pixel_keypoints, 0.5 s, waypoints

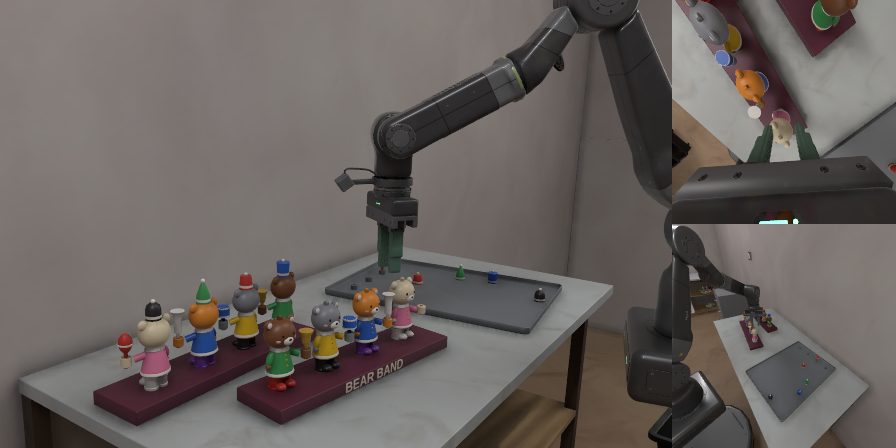R 93 68 1121, -2 98 20, -35 -20 91, 31. Base. Camera 458, 2 -98 -21

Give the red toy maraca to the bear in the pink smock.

R551449656554540656544532650 B500500500
